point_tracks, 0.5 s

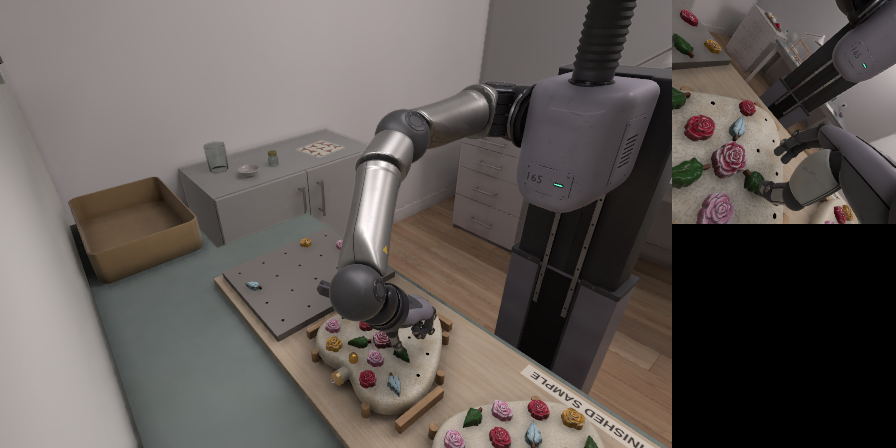R 119 185 635, 13 83 55, 80 -41 44, 32, tips 12 17 104, 20 62 106, 6 62 105, -8 33 54. Base. Camera 569, -5 -86 -51
0: (406.3, 282.2, 0.569)
1: (396.4, 346.1, 0.624)
2: (419.7, 328.6, 0.647)
3: (0.012, 0.017, 0.104)
4: (0.020, 0.062, 0.106)
5: (0.006, 0.062, 0.105)
6: (-0.008, 0.033, 0.054)
base: (0.000, 0.000, 0.000)

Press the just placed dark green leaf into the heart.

0: (408.2, 289.8, 0.578)
1: (400.6, 350.7, 0.636)
2: (423.6, 332.1, 0.657)
3: (0.013, 0.016, 0.104)
6: (-0.009, 0.034, 0.055)
